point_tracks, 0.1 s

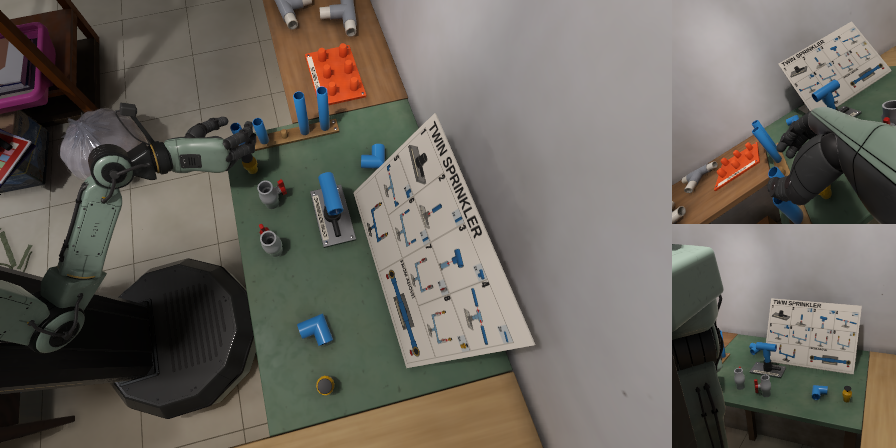R -230 -220 815, 34 -61 71, 92 36 -13, 43, tips 19 25 149, 31 87 150, 8 87 150, -14 48 80. Base. Camera 821, -2 -35 -94
0: (201.5, 150.9, 0.730)
1: (221.3, 121.4, 0.820)
2: (246.0, 130.4, 0.811)
3: (0.019, 0.025, 0.149)
4: (0.031, 0.087, 0.150)
5: (0.008, 0.087, 0.150)
6: (-0.014, 0.048, 0.080)
base: (0.000, 0.000, 0.000)

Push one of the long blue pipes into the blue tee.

0: (225.9, 147.9, 0.742)
1: (243.0, 114.5, 0.823)
2: (267.8, 123.5, 0.814)
3: (0.020, 0.025, 0.149)
5: (0.008, 0.087, 0.149)
